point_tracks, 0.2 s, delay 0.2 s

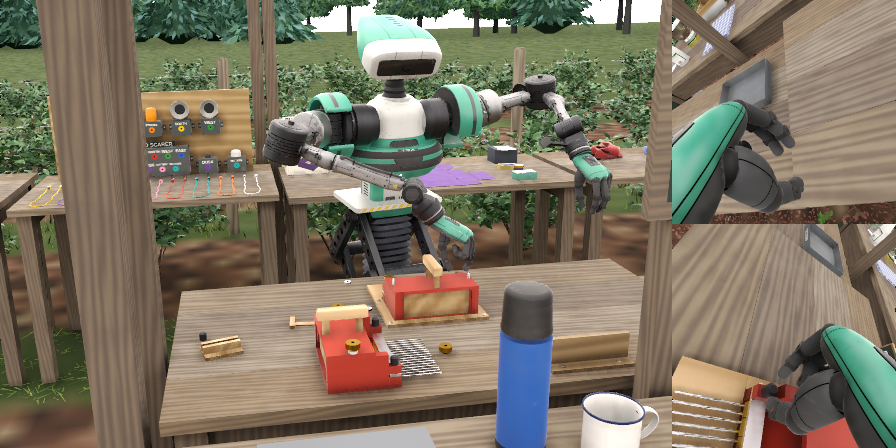R 297 102 1717, 5 96 28, 99 -2 -12, 13, tips 15 28 124, 15 66 125, 7 44 71, -10 40 62, -22 40 57. L 676 -48 1883, 4 96 29, -44 -24 86, 32, tips 15 -23 124, 24 -70 126, 6 -70 125, -10 -40 66, -21 -39 59. Base. Camera 1505, -3 -96 -28
0: (456.7, 217.6, 1.684)
1: (449.9, 265.0, 1.719)
2: (463.5, 264.9, 1.715)
3: (0.015, 0.028, 0.124)
4: (0.015, 0.066, 0.125)
5: (0.007, 0.044, 0.071)
6: (-0.010, 0.040, 0.062)
7: (-0.022, 0.040, 0.057)
10: (590.7, 160.9, 1.849)
11: (580.6, 203.0, 1.905)
12: (595.3, 207.2, 1.860)
13: (0.015, -0.023, 0.124)
14: (0.024, -0.070, 0.126)
15: (0.006, -0.070, 0.125)
16: (-0.010, -0.040, 0.066)
17: (-0.021, -0.039, 0.059)
base: (0.000, 0.000, 0.000)

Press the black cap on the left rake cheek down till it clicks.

0: (456.7, 217.6, 1.684)
1: (451.6, 265.0, 1.718)
2: (461.9, 264.9, 1.715)
3: (0.015, 0.032, 0.124)
4: (0.016, 0.058, 0.126)
5: (0.007, 0.044, 0.073)
6: (-0.010, 0.040, 0.066)
7: (-0.021, 0.039, 0.059)
10: (590.7, 160.9, 1.849)
11: (580.6, 203.0, 1.905)
12: (595.2, 207.2, 1.861)
14: (0.024, -0.071, 0.125)
15: (0.006, -0.071, 0.125)
16: (-0.010, -0.040, 0.065)
